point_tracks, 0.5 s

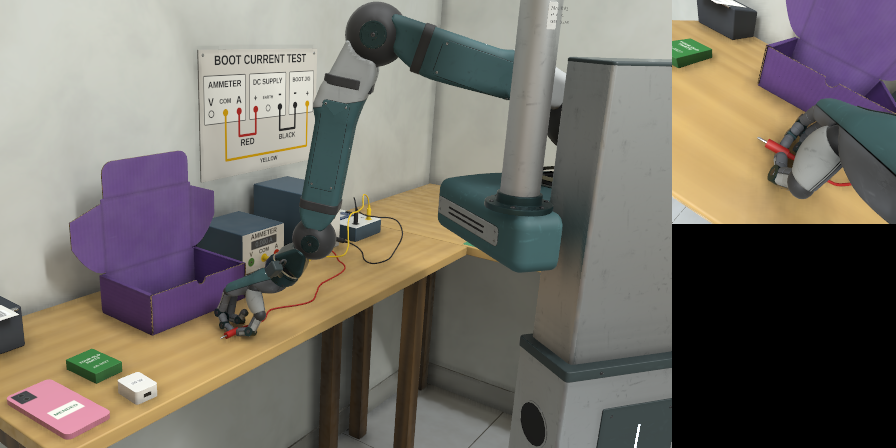R -185 203 1219, -22 98 0, -82 -18 54, 1, tips 17 34 107, 19 57 108, 7 43 74. Base. Camera 544, 3 -96 -28
0: (247.7, 270.5, 1.219)
1: (237.4, 336.8, 1.213)
2: (228.8, 333.6, 1.224)
3: (0.017, 0.034, 0.107)
4: (0.019, 0.057, 0.108)
5: (0.007, 0.043, 0.074)
base: (0.000, 0.000, 0.000)

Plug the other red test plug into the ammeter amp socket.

0: (247.6, 268.4, 1.218)
1: (237.1, 334.6, 1.212)
2: (228.9, 331.6, 1.222)
3: (0.018, 0.036, 0.105)
4: (0.019, 0.054, 0.107)
5: (0.007, 0.043, 0.069)
